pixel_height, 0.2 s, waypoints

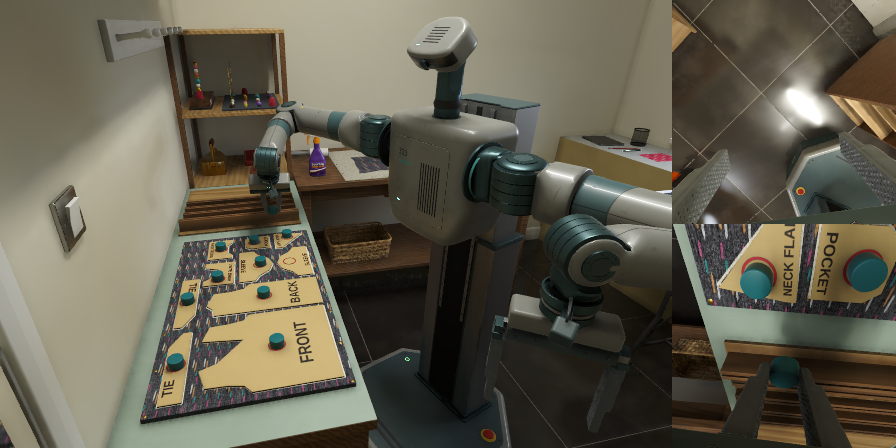R -229 585 1336, -7 85 53, -99 0 -13, 33. L 294 506 432, 0 100 0, -92 0 40, 128. Base. Camera 679, 0 44 90, 100 1 0

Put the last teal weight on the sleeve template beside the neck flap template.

R273217098500508499490 L538403173500500500500 B500500500
